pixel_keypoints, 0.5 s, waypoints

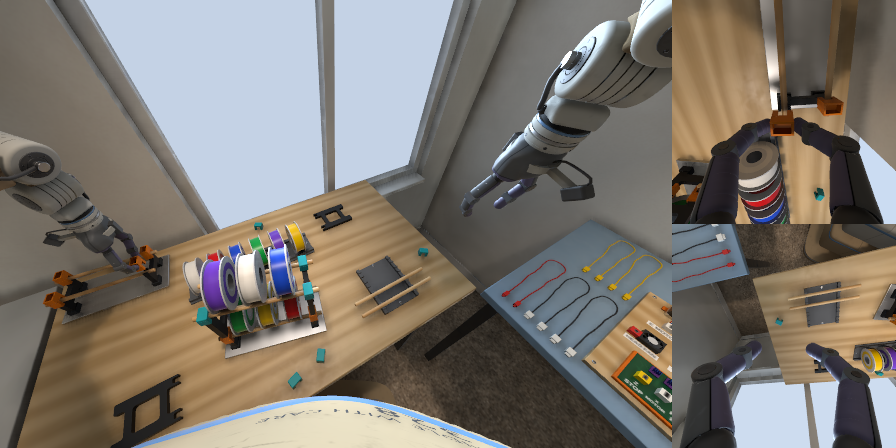R 283 -33 425, 1 53 85, -97 22 -13, 52, tips 0 -34 146, 0 34 147. L -524 95 582, 0 66 75, -41 -68 60, 19, tips 0 16 145, 0 -19 146. Base. Camera 1400, 0 -67 -74

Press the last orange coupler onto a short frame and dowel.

R693398502664466502629479500t500500500i500500500 L265514514301551504300562520t500467481i500549466 B500500500
